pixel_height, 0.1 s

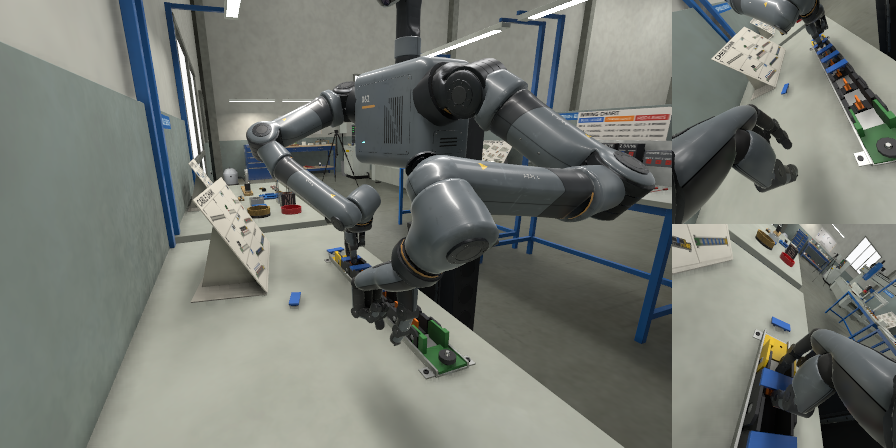R 38 363 926, -1 100 3, -7 -3 100, 12, tips 15 25 123, 25 62 124, 6 45 64, -14 43 56. L 66 290 438, -3 100 3, 62 4 -78, 12, tips 17 -26 123, 25 -66 125, 6 -44 75, -13 -40 67. Base. Camera 410, -1 27 96, 100 3 0

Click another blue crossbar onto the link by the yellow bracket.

R351253055500500500501t500499500i500502500m500500500r500500500 L384328120500500500501t500500500i500500500m500500500r500501499 B500500500
